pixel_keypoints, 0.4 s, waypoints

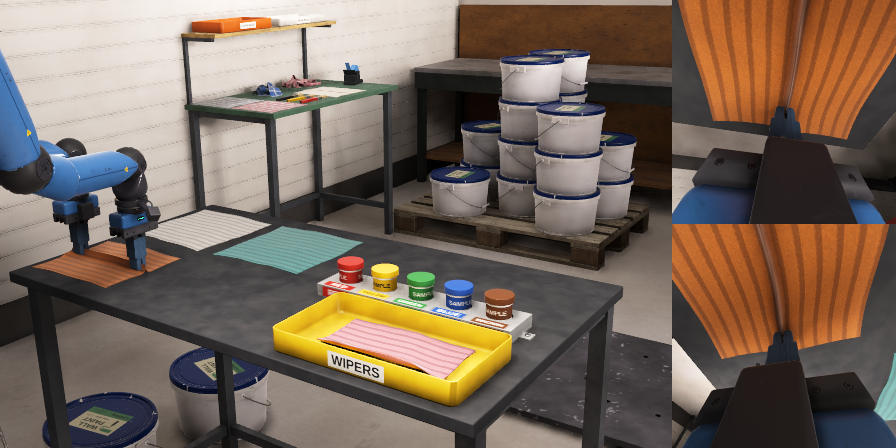R -437 87 1843, 3 96 29, 59 -25 76, 2. L -596 57 1956, 3 96 29, -59 25 -76, 2. Base. Camera 1485, -3 -95 -30

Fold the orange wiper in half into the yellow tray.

R295453493298534495303531492 L238437494241513496246510493 B500500500
